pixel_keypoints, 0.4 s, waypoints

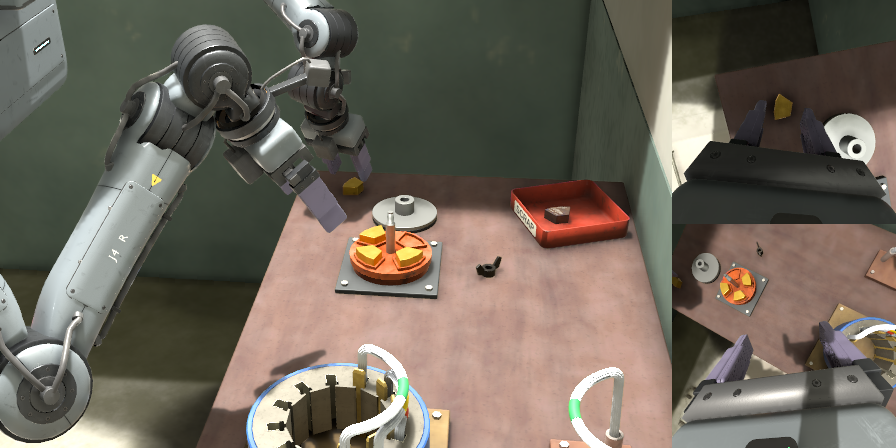R -30 -30 1042, 46 61 64, 48 43 -76, 94. L 23 -97 1544, 27 56 78, 86 23 -46, 50. Base. Camera 740, -3 -87 -50

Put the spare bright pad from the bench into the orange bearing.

R420354500452431500497491500 L498362514534435513499422514 B500500500
